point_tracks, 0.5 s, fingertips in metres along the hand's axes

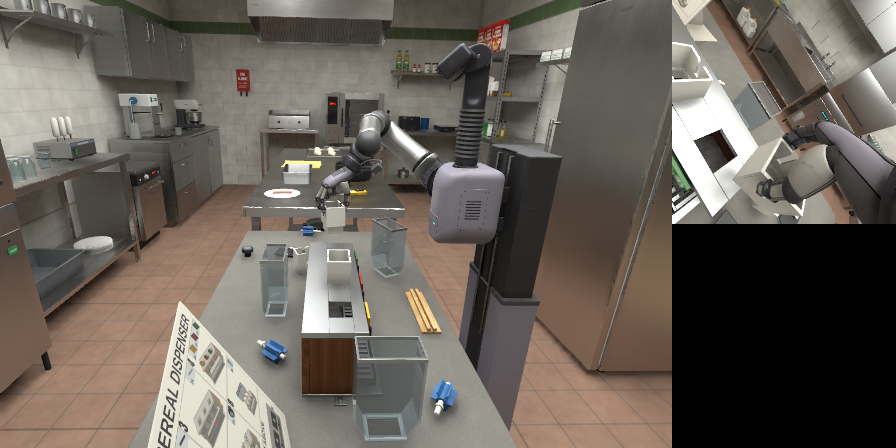R -6 -43 1041, -2 94 33, -97 6 -23, 48, tips 12 8 105, 19 68 105, 5 68 105, -8 37 46. Base. Camera 563, 2 -94 -33
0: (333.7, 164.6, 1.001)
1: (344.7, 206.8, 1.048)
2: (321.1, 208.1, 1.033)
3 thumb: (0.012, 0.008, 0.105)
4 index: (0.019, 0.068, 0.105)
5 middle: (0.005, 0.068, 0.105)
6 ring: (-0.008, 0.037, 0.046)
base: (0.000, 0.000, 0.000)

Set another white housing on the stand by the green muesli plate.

0: (336.8, 171.8, 0.932)
1: (346.0, 217.5, 0.972)
2: (325.6, 217.4, 0.970)
3 thumb: (0.015, 0.045, 0.095)
4 index: (0.018, 0.050, 0.102)
5 middle: (0.004, 0.049, 0.100)
6 ring: (-0.008, 0.036, 0.046)
